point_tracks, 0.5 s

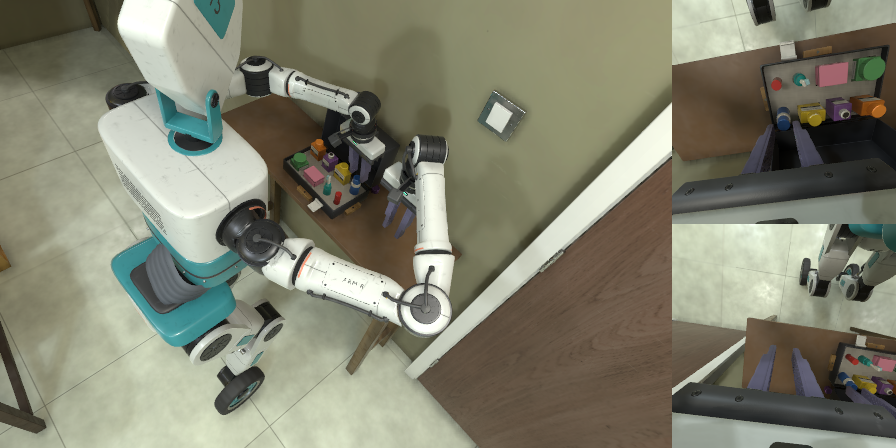R 141 8 985, -14 57 81, -66 -66 35, 30. L 67 -149 1185, -1 49 87, -64 -67 37, 34. Base. Camera 980, 14 -57 -81
0: (406.7, 195.6, 0.888)
1: (400.1, 233.2, 0.976)
2: (385.6, 219.7, 0.994)
10: (360.3, 145.2, 1.080)
11: (351.8, 166.3, 1.195)
12: (364.0, 177.9, 1.175)
base: (0.000, 0.000, 0.000)

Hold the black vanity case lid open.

0: (406.8, 195.6, 0.888)
1: (400.1, 233.2, 0.976)
2: (385.6, 219.7, 0.994)
10: (361.1, 142.2, 1.071)
11: (349.4, 160.8, 1.191)
12: (367.9, 178.2, 1.161)
